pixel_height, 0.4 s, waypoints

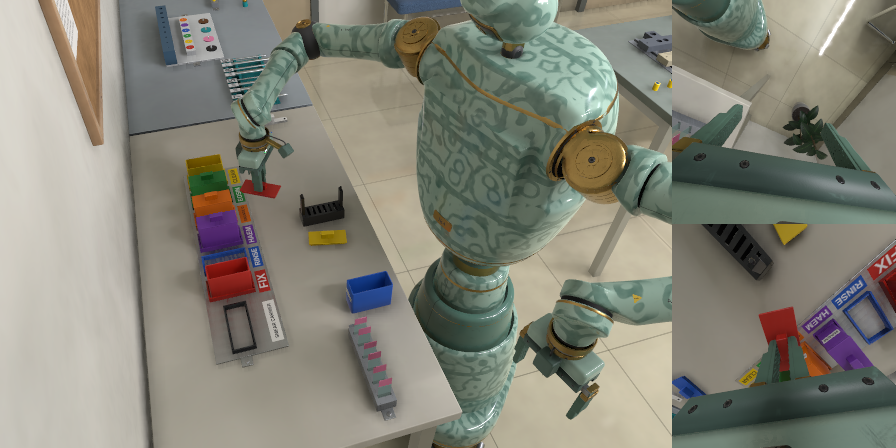R -185 923 1051, 0 100 0, -25 0 -97, 13. L 352 861 480, -1 100 0, 53 1 -85, 110. Base. Camera 1039, 0 71 70, 100 0 0

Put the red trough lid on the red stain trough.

R235221142500458500496 L545382178 B500500500
